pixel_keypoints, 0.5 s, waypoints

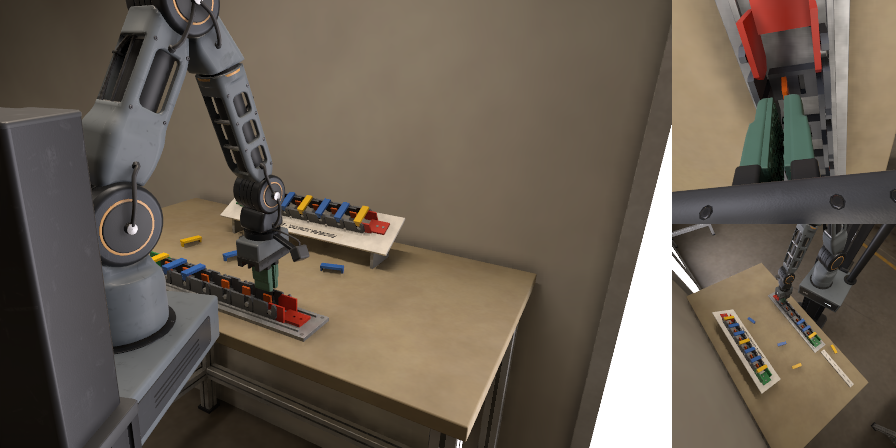R -137 114 953, 1 92 38, -51 33 -79, 6. Base. Camera 489, 3 -95 -33

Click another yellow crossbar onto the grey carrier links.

R399460593417529607389549567 B500500500
